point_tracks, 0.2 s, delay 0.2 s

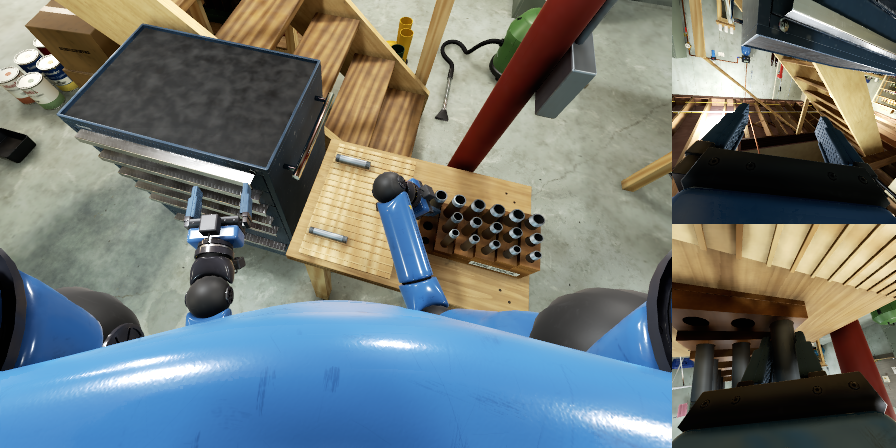R 276 -52 810, 69 14 71, -22 -89 39, 32. L -244 -67 603, -9 -89 45, -100 8 -4, 94. Base. Head 0 66. Camera 1601, 0 -41 -91
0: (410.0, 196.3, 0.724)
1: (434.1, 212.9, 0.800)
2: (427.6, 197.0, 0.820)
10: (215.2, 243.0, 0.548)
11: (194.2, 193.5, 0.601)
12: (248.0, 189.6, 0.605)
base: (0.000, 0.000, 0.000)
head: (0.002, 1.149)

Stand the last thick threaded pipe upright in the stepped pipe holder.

0: (410.1, 196.4, 0.724)
1: (435.0, 215.5, 0.797)
2: (426.7, 195.1, 0.823)
10: (215.3, 243.0, 0.548)
11: (194.3, 193.5, 0.601)
12: (248.1, 189.6, 0.605)
